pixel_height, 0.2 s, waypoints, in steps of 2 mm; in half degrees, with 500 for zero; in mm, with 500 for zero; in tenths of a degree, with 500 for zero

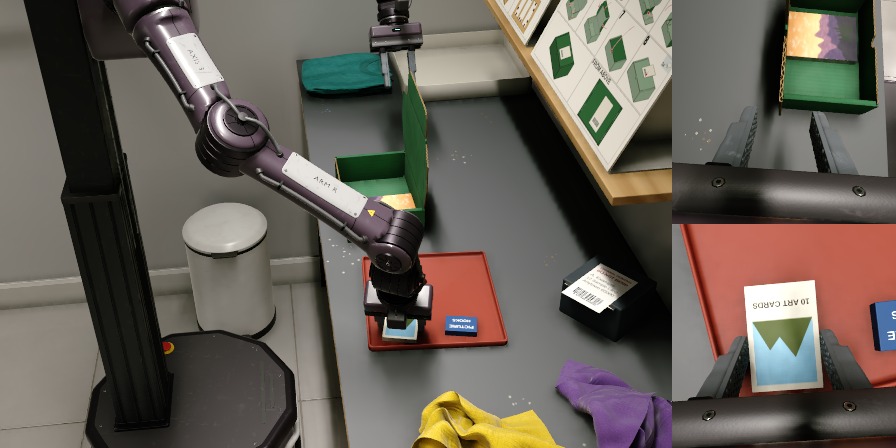R 74 1049 1191, 7 89 45, 99 0 -16, 59. L 105 868 1769, 7 78 -63, -99 0 -10, 44. Base. Camera 1870, -2 57 82, 100 4 0

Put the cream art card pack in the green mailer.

R400312419500500500496 L399080501500500500500 B500500500
